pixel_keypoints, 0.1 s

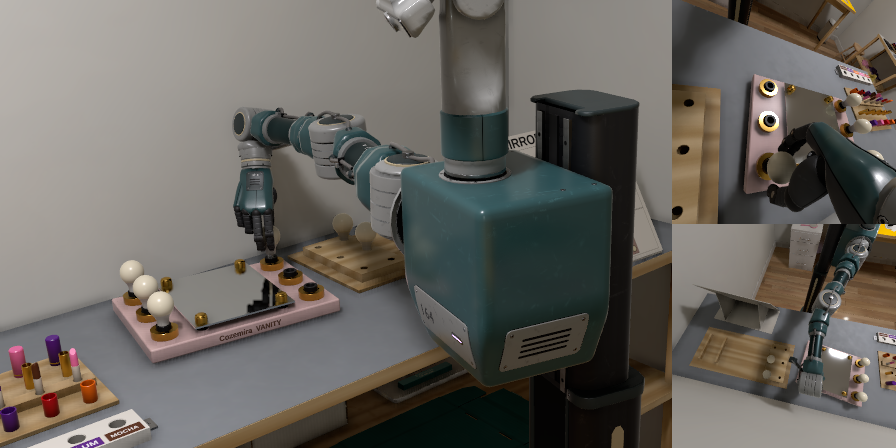R -134 24 1758, 8 83 55, -5 55 -83, 47, tips 15 16 124, 23 77 126, 6 78 125, -10 41 66, -21 39 60. Base. Camera 677, -7 -94 -32

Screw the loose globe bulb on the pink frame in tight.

R424440500434505498430529502t500504500i500495500m500495500r500500500l500500500 B500500500
